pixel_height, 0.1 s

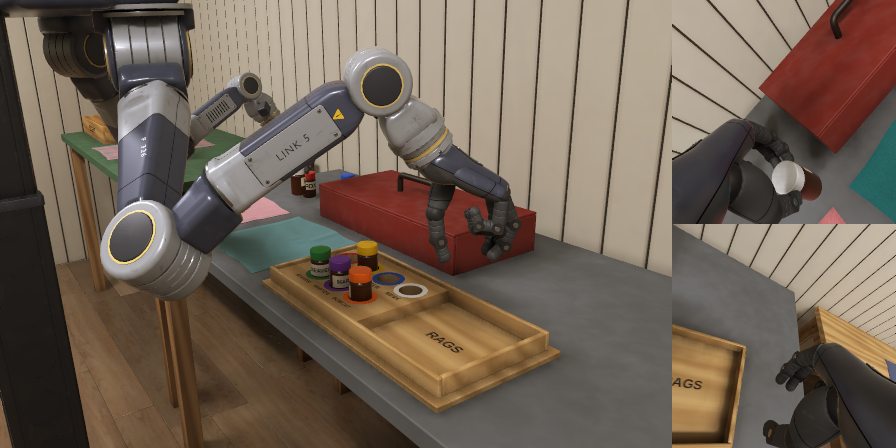R 149 272 702, 0 100 0, 98 0 18, 42, tips 15 18 124, 24 76 125, 6 76 125, -10 40 66, -21 39 60. L -112 360 1535, 0 100 1, -96 1 -27, 29, tips 15 -25 124, 24 -69 125, 6 -70 125, -10 -42 56, -22 -42 51. Base. Camera 474, -1 32 95, 100 4 0

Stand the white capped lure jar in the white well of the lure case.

R467249203t500500500m500500500r500500500l499500499 L303170121500504500485t503471490i498516495m500515494r499498499l500500500 B500500500
